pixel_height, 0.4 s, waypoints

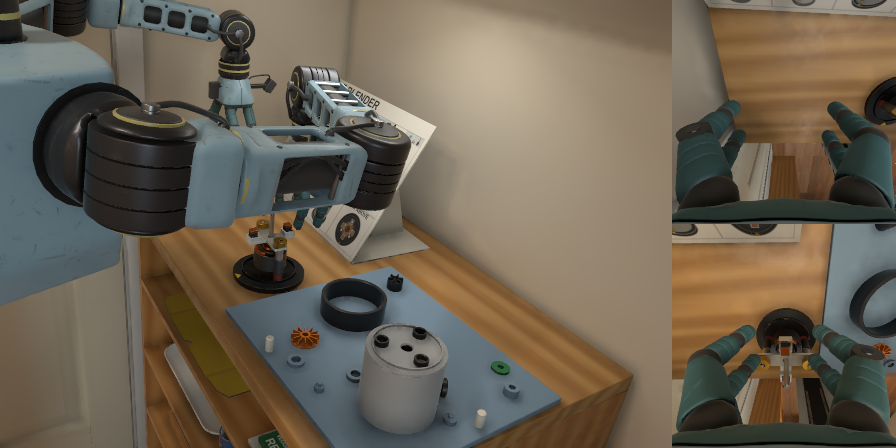R -19 457 973, -4 100 0, 50 2 -87, 59, tips 19 -38 132, 19 38 131, -19 36 131, -19 -36 131. L -171 417 1192, 0 100 -1, 52 -1 -85, 91, tips 18 53 131, 19 -54 131, -19 -53 131, -19 53 131. Base. Camera 577, 5 44 90, 99 -10 0

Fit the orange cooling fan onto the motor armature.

R300204151500499499498t500501500i500499500m500500500 L231140160500500500501i500500500m500500500r500500500 B500500501
